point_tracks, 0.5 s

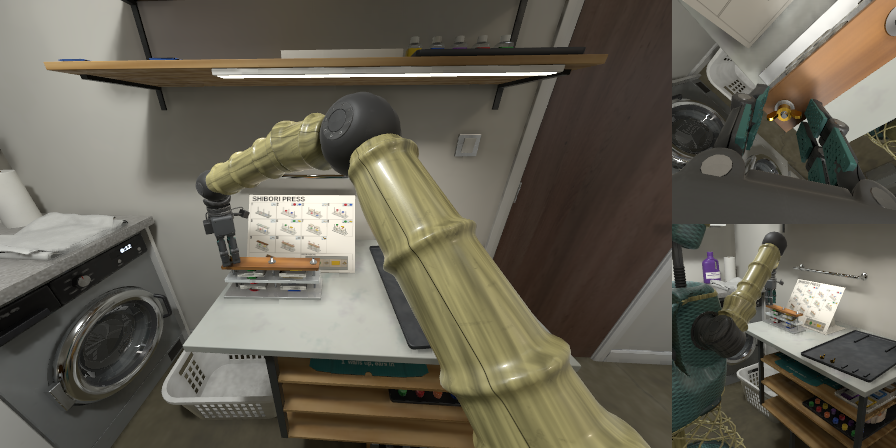R -344 101 724, -2 90 43, 52 37 -77, 46. Base. Camera 539, 0 -91 -42
0: (221.1, 220.5, 0.673)
1: (227.0, 249.6, 0.750)
2: (230.3, 259.3, 0.699)
base: (0.000, 0.000, 0.000)

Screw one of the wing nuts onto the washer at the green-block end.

0: (221.4, 219.9, 0.675)
1: (217.9, 254.5, 0.720)
2: (239.3, 253.4, 0.728)
